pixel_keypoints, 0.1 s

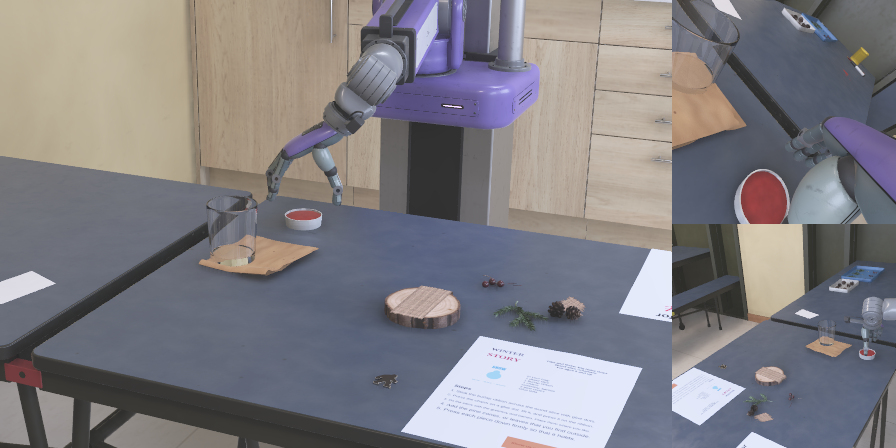R -55 -47 1903, 0 94 33, -99 -5 13, 93, tips 15 -9 122, 21 103 119, 4 104 123, -13 104 119, -28 101 99. Camera 651, 0 -94 -34

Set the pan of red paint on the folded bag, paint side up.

R467370502498474502437469502t500506500i500496502m500495500r500494500l500498502
